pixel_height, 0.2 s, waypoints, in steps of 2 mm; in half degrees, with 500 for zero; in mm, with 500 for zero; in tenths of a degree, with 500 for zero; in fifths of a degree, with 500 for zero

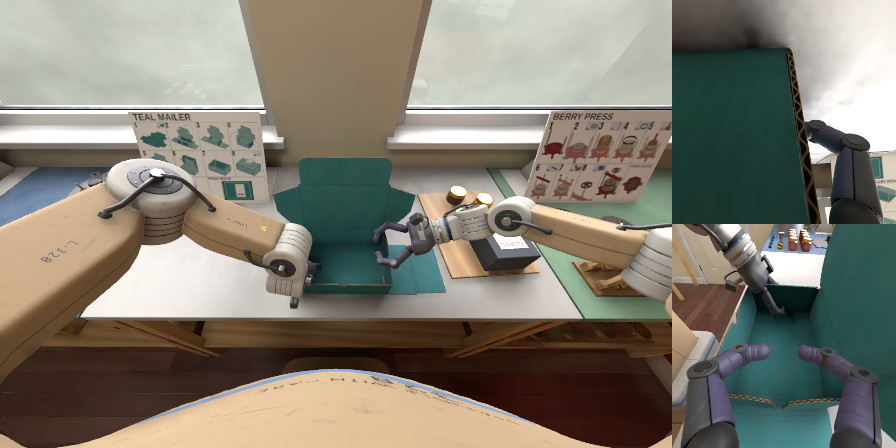R 96 494 311, -89 45 1, 0 -1 100, 29, tips 0 -23 130, 0 22 130. L -101 592 312, -4 84 55, -100 -3 -2, 5, tips 0 11 128, 0 -10 129. Base. Head 0 52. Camera 1403, 0 79 62, 100 0 0

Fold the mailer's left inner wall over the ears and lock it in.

R374246455500500498501t500500500i500500500 L301266401504500500495t500494498i500507497 B500501500 E501500
